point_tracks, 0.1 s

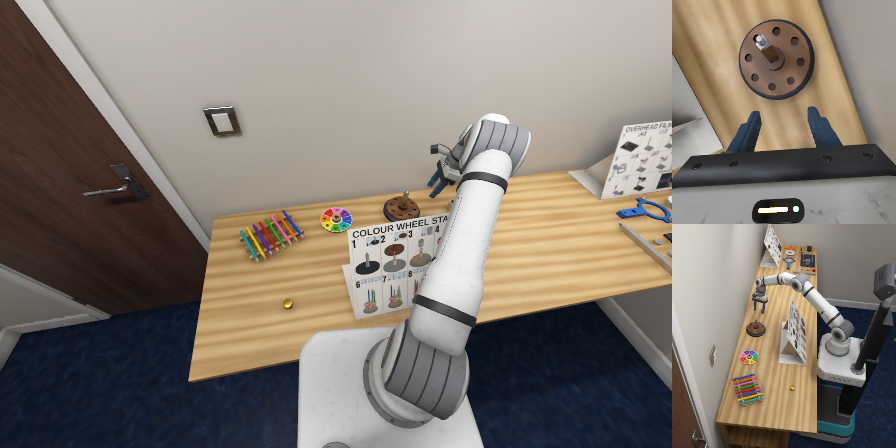R 368 -134 947, -30 61 73, 14 -73 67, 58. Base. Camera 784, 0 -62 -78
0: (451.4, 163.4, 0.859)
1: (432.4, 194.7, 0.921)
2: (429.9, 181.7, 0.973)
base: (0.000, 0.000, 0.000)

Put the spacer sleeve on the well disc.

0: (462.4, 165.8, 0.870)
1: (444.1, 196.6, 0.937)
2: (445.2, 184.4, 0.987)
